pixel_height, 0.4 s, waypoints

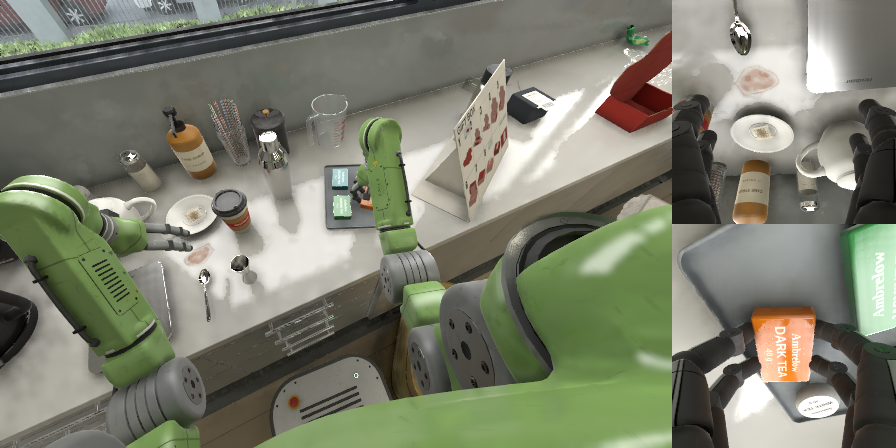R 109 625 517, 4 99 13, -95 0 30, 45, tips 19 -30 146, 18 31 146, -18 31 146, -18 -30 146. L -409 510 272, -11 95 29, -94 -1 -34, 126, tips 18 74 147, 18 -74 147, -18 -74 147, -18 74 147. Base. Head -20 56. Camera 650, 0 83 56, 100 0 0

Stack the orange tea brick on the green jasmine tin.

R370192050501499500485t500534485i500451474m500451474r500548475 L149249139t500499500i500501500m500500500r500500500 B500500500
